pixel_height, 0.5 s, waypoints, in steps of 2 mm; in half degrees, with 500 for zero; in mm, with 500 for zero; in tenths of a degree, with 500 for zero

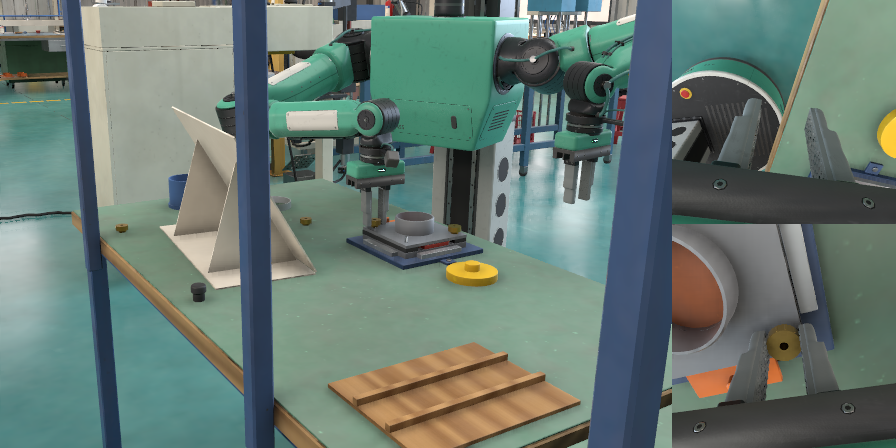R 82 426 1504, 0 100 0, -89 0 -45, 24. L 452 344 1386, -1 100 2, -79 0 -61, 35. Base. Camera 1262, 0 28 96, 100 -1 0

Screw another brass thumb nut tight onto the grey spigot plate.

R373218418500624500476 L576194459500500500500 B500500500
